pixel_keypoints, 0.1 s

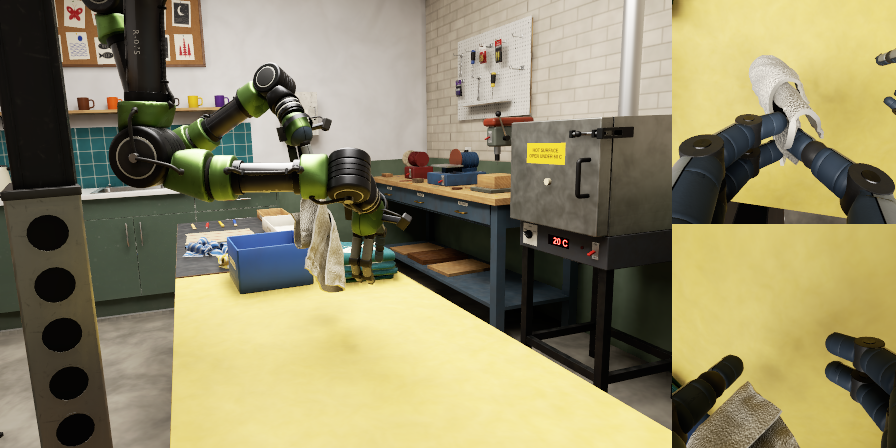R 72 83 998, 10 88 47, -41 47 -78, 59, tips 0 -39 145, 12 38 146, -12 38 147. L -57 -92 1107, 23 95 23, 39 12 -91, 0, tips 0 8 146, 12 -7 147, -12 -6 147. Base. Camera 1227, -4 -98 -17

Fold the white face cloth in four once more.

R528480508541540512521574515t500500500i500500500m500500500 L463360513478439513474438512t500472483i500522488m500523488 B500500500
